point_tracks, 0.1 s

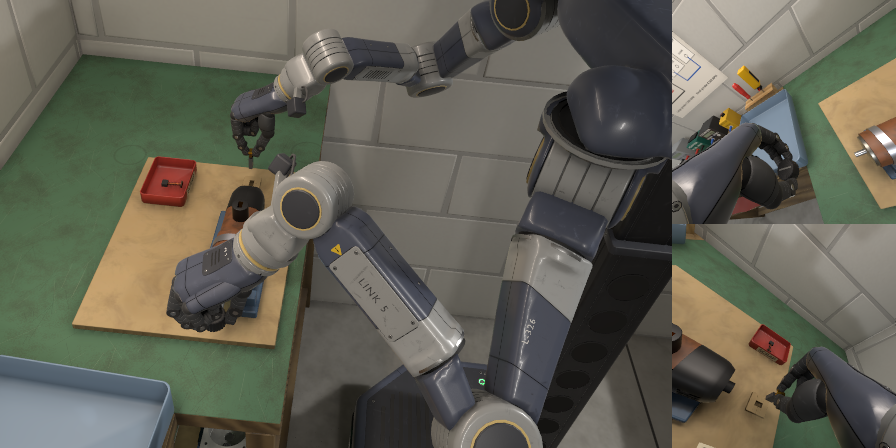R -155 -135 1160, -14 70 70, -98 -20 1, 0, tips 15 38 124, 16 55 125, 6 44 66, -10 40 59, -22 40 53. L -151 113 786, -7 71 70, 99 -1 12, 21, tips 15 -27 124, 24 -64 125, 6 -63 125, -10 -43 56, -22 -42 51. Base. Camera 1685, 8 -71 -70
0: (252.9, 92.7, 1.076)
1: (255.2, 149.7, 1.160)
2: (244.5, 147.5, 1.160)
3: (0.015, 0.038, 0.124)
4: (0.016, 0.055, 0.125)
5: (0.006, 0.044, 0.066)
6: (-0.010, 0.040, 0.059)
7: (-0.022, 0.040, 0.053)
10: (205.5, 248.2, 0.702)
11: (229.1, 314.6, 0.788)
12: (194.9, 315.5, 0.784)
13: (0.015, -0.027, 0.124)
14: (0.024, -0.064, 0.125)
15: (0.006, -0.063, 0.125)
16: (-0.010, -0.043, 0.056)
17: (-0.022, -0.042, 0.051)
base: (0.000, 0.000, 0.000)

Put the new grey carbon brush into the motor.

0: (252.6, 85.4, 1.066)
1: (255.1, 143.5, 1.149)
2: (244.2, 141.3, 1.150)
3: (0.017, 0.051, 0.120)
4: (0.018, 0.042, 0.120)
5: (0.006, 0.045, 0.063)
6: (-0.010, 0.041, 0.057)
7: (-0.022, 0.041, 0.051)
10: (205.4, 248.2, 0.702)
11: (222.8, 314.7, 0.788)
12: (201.1, 315.3, 0.785)
13: (0.017, -0.047, 0.118)
14: (0.022, -0.055, 0.122)
15: (0.006, -0.054, 0.122)
16: (-0.010, -0.043, 0.055)
17: (-0.021, -0.041, 0.051)
